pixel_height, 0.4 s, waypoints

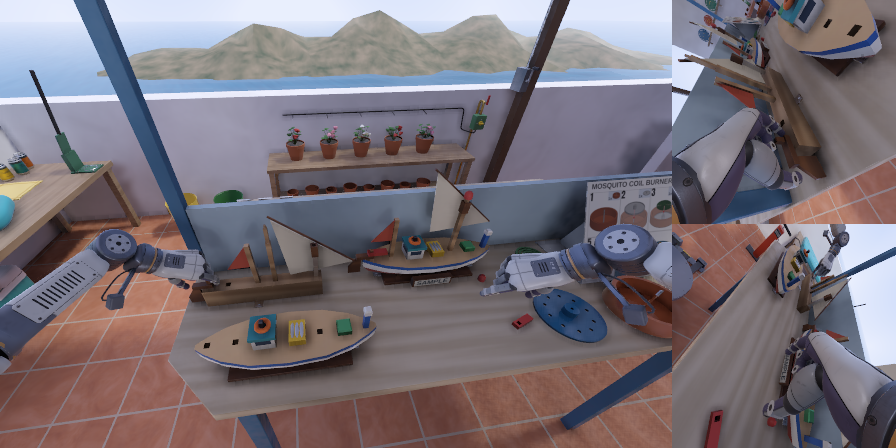R 391 502 388, 2 94 34, -100 1 4, 60, tips 15 -4 124, 15 98 125, 7 44 74, -10 40 66, -22 39 59. L -358 566 469, -2 94 34, -99 3 -14, 42, tips 15 -7 125, 15 -85 126, 7 -43 74, -10 -40 66, -21 -39 60. Base. Camera 641, 0 61 79, 100 0 0

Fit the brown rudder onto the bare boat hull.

R507292139500500500501t500500500i500500500m500500500r500500500l501499499 L200283075500500500493t500496500i500507500m500500500r500500500l500500500 B500500500
